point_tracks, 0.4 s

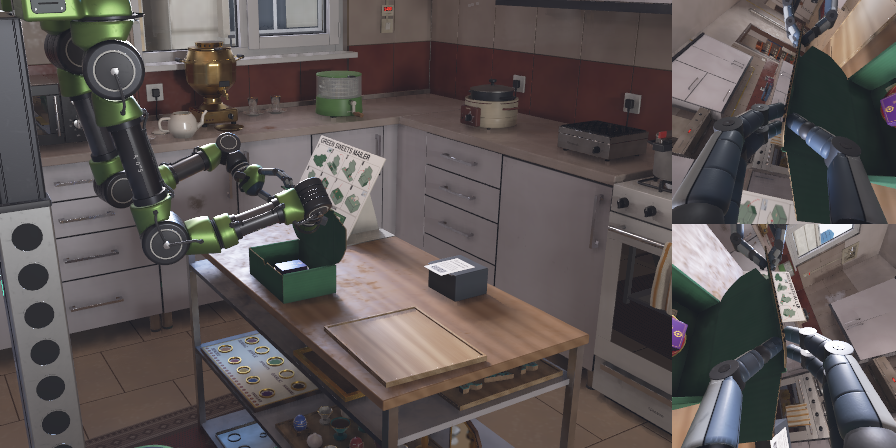R -53 -49 1994, 11 -24 96, 33 -91 -27, 0, tips 0 -10 145, 12 7 147, -12 8 146. L -137 -101 2147, 88 22 -43, -21 98 6, 0, tips 0 11 144, 12 -6 146, -12 -7 147. Base. Camera 1631, 0 -95 -32
0: (308.1, 214.8, 1.878)
1: (313.6, 207.6, 1.997)
2: (316.1, 200.5, 1.991)
3: (0.000, -0.010, 0.145)
4: (0.012, 0.007, 0.147)
5: (-0.012, 0.008, 0.146)
10: (250.6, 178.7, 2.199)
11: (285.3, 190.5, 2.148)
12: (286.8, 183.4, 2.147)
13: (0.000, 0.011, 0.144)
14: (0.012, -0.006, 0.146)
15: (-0.012, -0.007, 0.147)
base: (0.000, 0.000, 0.000)

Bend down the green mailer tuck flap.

0: (307.9, 214.9, 1.878)
1: (312.1, 211.8, 2.000)
2: (317.5, 196.5, 1.988)
3: (0.000, -0.023, 0.145)
4: (0.012, 0.022, 0.146)
5: (-0.012, 0.021, 0.146)
10: (250.4, 179.0, 2.199)
11: (284.3, 195.0, 2.149)
12: (287.6, 179.5, 2.147)
13: (0.000, 0.023, 0.145)
14: (0.012, -0.021, 0.147)
15: (-0.012, -0.021, 0.147)
